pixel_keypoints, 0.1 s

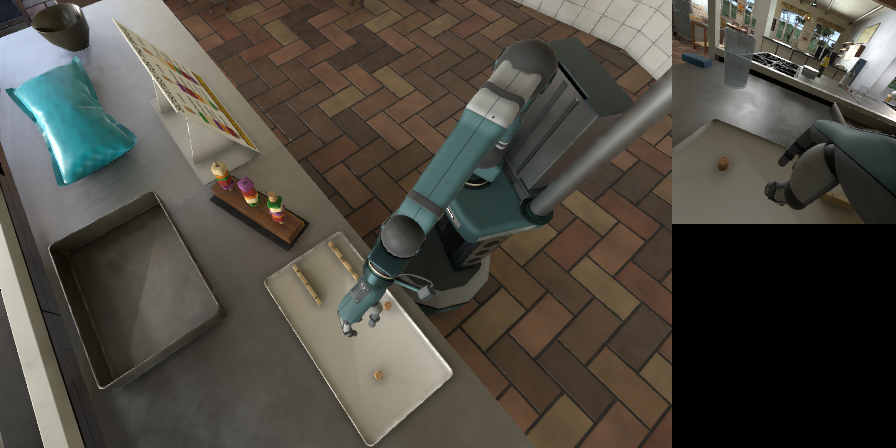R 56 217 693, 16 69 71, -90 40 -19, 15, tips 15 26 124, 15 68 126, 7 43 74. Camera 810, -1 -44 -90

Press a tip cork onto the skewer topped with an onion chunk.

R534646494548677497531693493t500499500i500500500m500500500
